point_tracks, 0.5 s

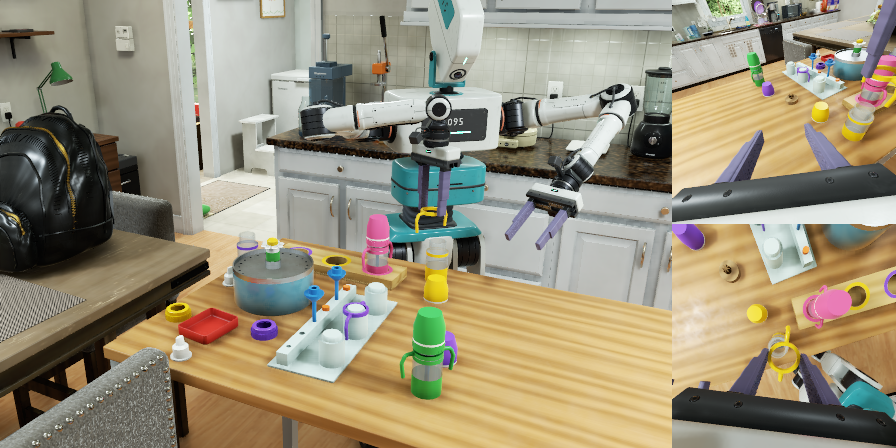R 248 -41 1652, -1 95 32, -59 -26 76, 57. L 464 36 1570, -64 69 -35, -66 -25 71, 75. Base. Camera 715, 0 -94 -33
0: (433.8, 161.6, 1.613)
1: (441.8, 210.7, 1.622)
2: (420.9, 203.5, 1.681)
10: (549.1, 204.7, 1.612)
11: (507.3, 232.7, 1.604)
12: (540.9, 243.1, 1.536)
base: (0.000, 0.000, 0.000)

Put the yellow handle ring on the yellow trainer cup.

0: (444.0, 160.3, 1.656)
1: (449.5, 207.9, 1.667)
2: (433.9, 201.0, 1.724)
10: (549.0, 204.5, 1.612)
11: (507.2, 232.6, 1.603)
12: (540.8, 242.9, 1.536)
